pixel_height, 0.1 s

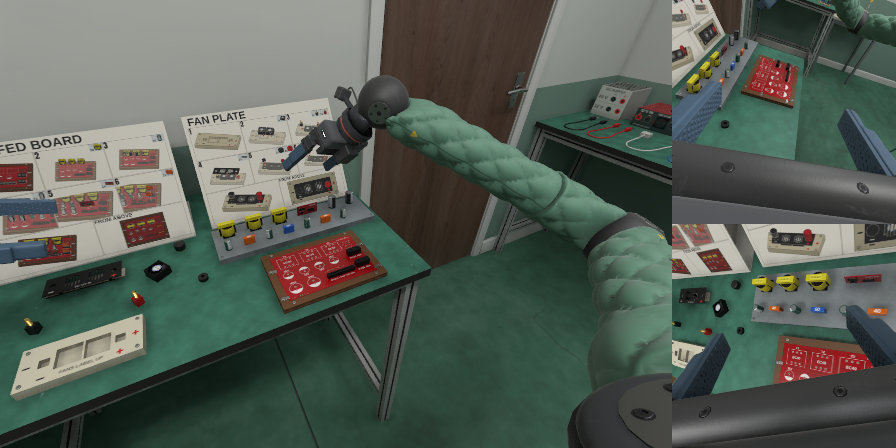R -55 312 639, -66 70 28, 65 35 68, 110. L -400 266 355, 84 27 48, 51 -4 -86, 110. Base. Camera 546, 0 59 80, 100 0 0

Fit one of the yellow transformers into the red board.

R302170221501503494500 L040225280500500500500 B500500500
